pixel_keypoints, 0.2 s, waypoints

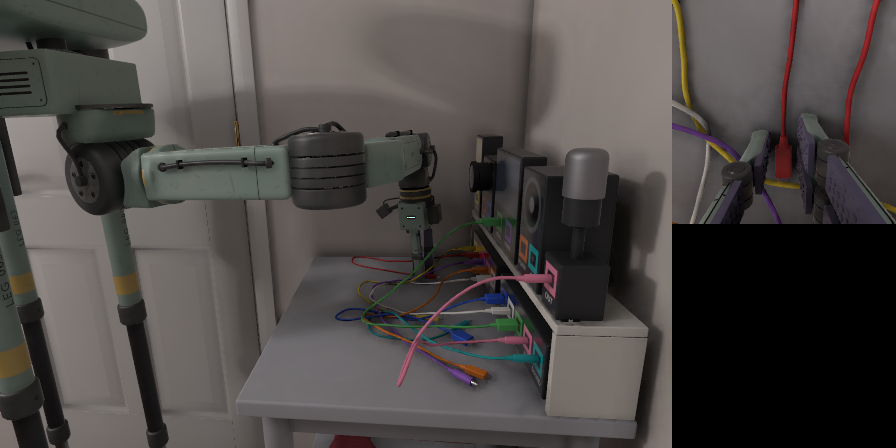R 180 93 903, 12 97 22, 44 -25 86, 20. Base. Camera 350, -4 -97 -26

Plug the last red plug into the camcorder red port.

R579483500582567510585562491 B500500500
